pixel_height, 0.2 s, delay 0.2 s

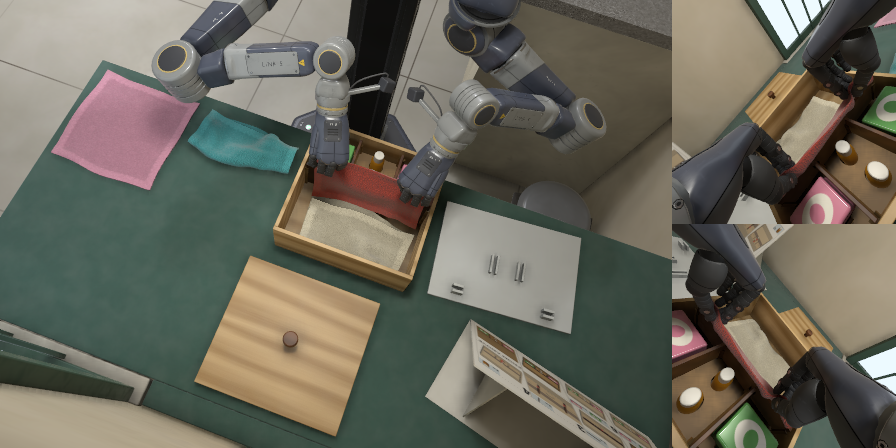R 64 997 512, 0 100 0, 1 0 -100, 0, tips 15 31 124, 21 47 124, 3 46 125, -13 47 122, -28 49 109. L 213 997 460, 0 100 0, 64 0 77, 1, tips 16 -31 124, 23 -47 124, 5 -47 126, -13 -47 122, -27 -49 109. Base. Camera 1130, 6 93 36, 100 -7 0

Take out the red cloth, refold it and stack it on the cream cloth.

R331175119498500500499t503526491i498486493m502494496l500500500 L402199118499500500499t502475491i496513494m500508496l500500500 B500500500
